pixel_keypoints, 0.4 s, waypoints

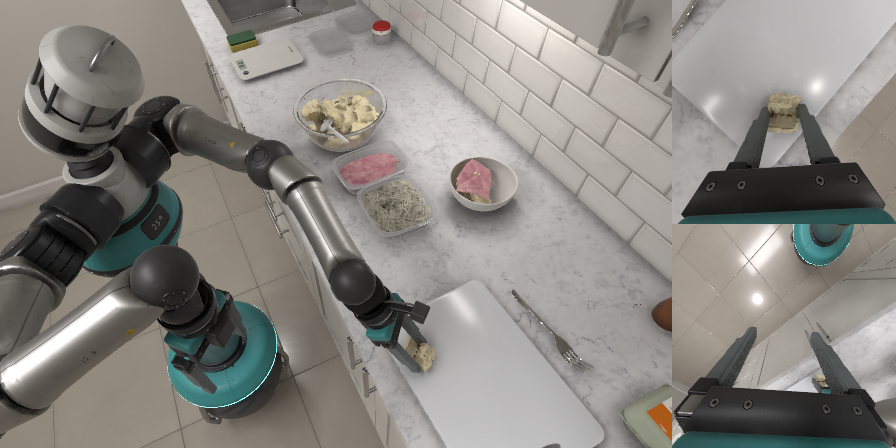R -165 197 650, 8 61 79, 35 -75 55, 80. L 148 235 801, 53 64 55, -32 76 -57, 41. Camera 812, -8 -61 -79

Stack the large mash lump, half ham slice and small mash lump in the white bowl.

R362643500 L549639497577710501583670495
